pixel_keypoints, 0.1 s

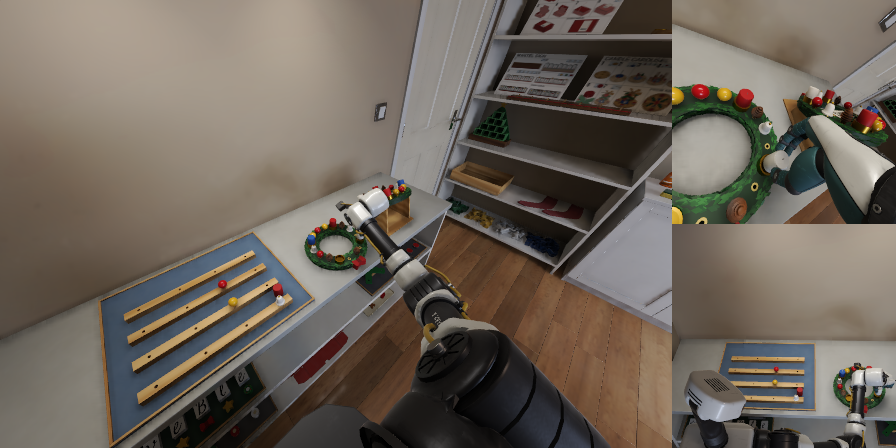R 98 22 882, -1 78 63, 0 -63 78, 23, tips 16 26 124, 24 64 125, 7 64 125, -10 43 56, -22 42 51. Base. Camera 1473, 2 -78 -63

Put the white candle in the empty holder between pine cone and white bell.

R527471503524512510523505497t502517496i499491497m500492497r500500500l500500500 B500500500
